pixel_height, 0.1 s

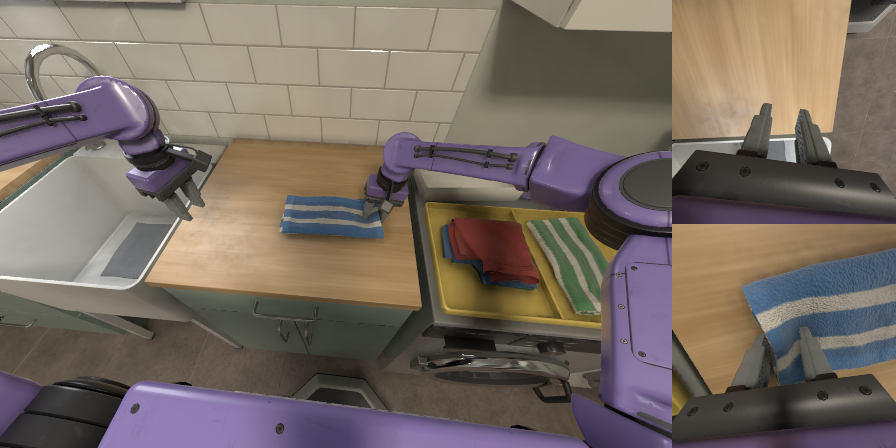R 104 508 428, -18 98 2, -98 -18 6, 37. L -309 382 342, 0 100 0, -33 0 -94, 30. Base. Head 6 52. Camera 564, 0 79 62, 100 0 0

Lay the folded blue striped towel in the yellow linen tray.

R371215055500500503494 L190207182 B500500500
